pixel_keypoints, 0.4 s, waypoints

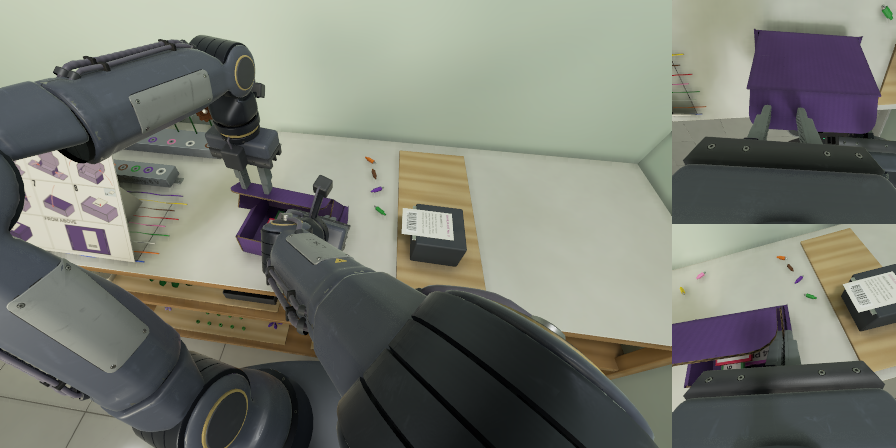R -14 -5 625, 23 -17 96, 94 28 -18, 2. L -154 -77 587, 0 60 80, 96 23 -17, 36. Base. Camera 1403, 0 -60 -80

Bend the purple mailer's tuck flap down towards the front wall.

R474512499488493498496496500 L406379531435457525407447526 B500500500
